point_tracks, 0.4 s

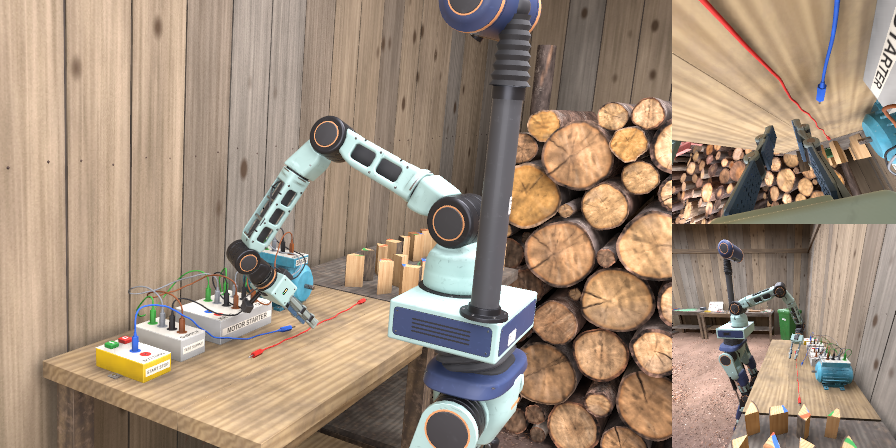R -79 248 1798, 50 61 61, -66 -18 72, 31. Base. Camera 646, 6 -98 -19
0: (279.6, 292.6, 1.725)
1: (311.0, 320.2, 1.780)
2: (298.8, 314.8, 1.817)
base: (0.000, 0.000, 0.000)

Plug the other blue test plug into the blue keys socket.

0: (260.3, 292.2, 1.756)
1: (291.2, 319.4, 1.813)
2: (279.2, 314.0, 1.849)
